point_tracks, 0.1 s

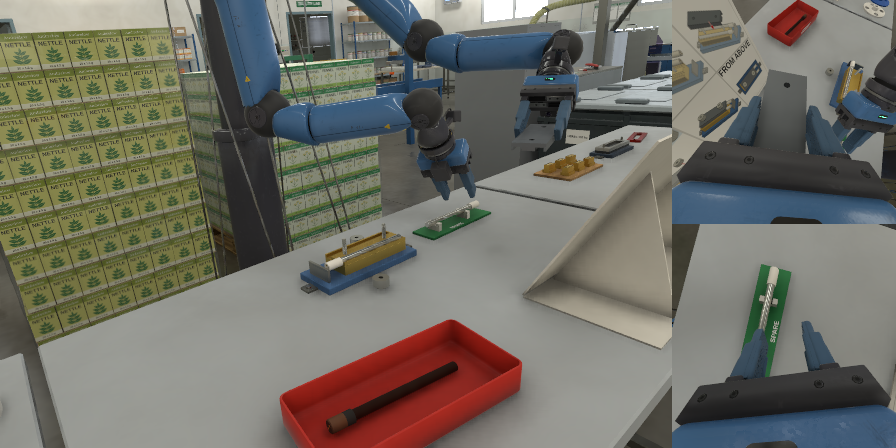R 262 -71 970, 47 62 63, 83 -7 -55, 46. L 375 -174 842, -40 82 -40, -83 -14 55, 58. Base. Camera 390, -8 -93 -35
0: (439.4, 149.1, 0.894)
1: (442.7, 191.5, 0.988)
2: (472.9, 188.2, 0.952)
10: (550.9, 83.8, 0.891)
11: (515.4, 128.6, 0.864)
12: (560.2, 129.6, 0.821)
base: (0.000, 0.000, 0.000)

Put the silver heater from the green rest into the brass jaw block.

0: (442.6, 150.6, 0.940)
1: (449.9, 184.9, 1.040)
2: (476.7, 186.3, 0.995)
10: (551.0, 83.6, 0.891)
11: (518.9, 128.3, 0.860)
12: (556.4, 129.1, 0.824)
